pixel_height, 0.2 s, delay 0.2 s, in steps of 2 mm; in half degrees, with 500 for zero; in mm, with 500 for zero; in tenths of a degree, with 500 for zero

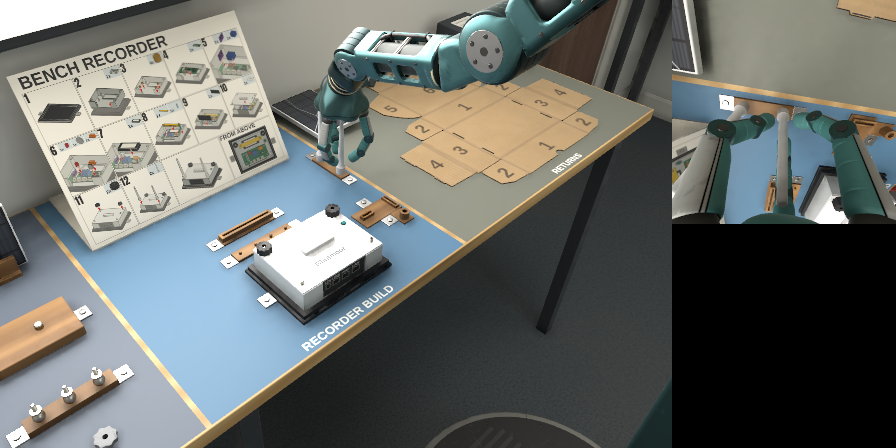R 15 633 949, 0 100 0, 38 0 -93, 27, tips 0 -22 152, 19 11 153, -19 11 153. Base. Camera 1486, 0 65 76, 100 -1 0

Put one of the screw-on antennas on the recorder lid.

R340157421500500500499t500500500i500500500m500500500 B500500500
